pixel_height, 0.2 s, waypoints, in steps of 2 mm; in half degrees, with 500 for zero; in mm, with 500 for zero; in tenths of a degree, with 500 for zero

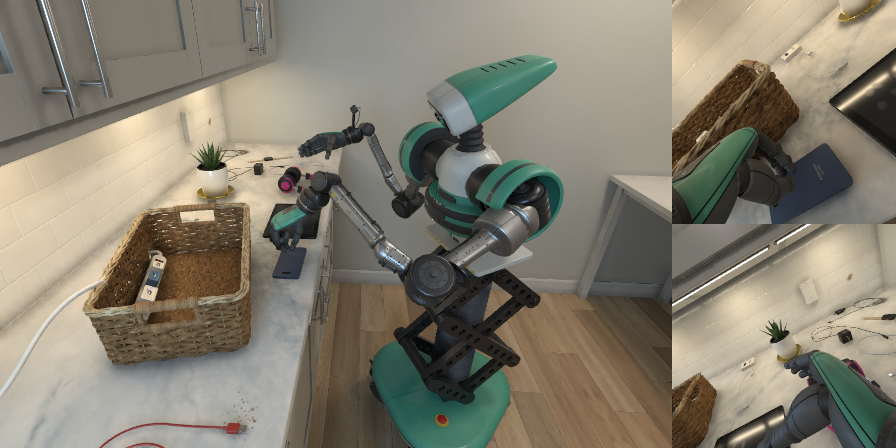R -75 402 1302, -51 42 -75, -84 -4 55, 96, tips 15 -12 123, 21 106 124, 4 106 125, -13 107 122, -28 104 102. L -125 526 864, -1 100 0, 100 1 -7, 2, tips 16 -36 124, 24 -51 126, 6 -54 125, -10 -40 66, -21 -39 60. Base. Camera 1494, 0 47 88, 100 -1 0

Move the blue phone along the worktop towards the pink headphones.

L287245484500500500505t499504500i500490500m500493500l500500500
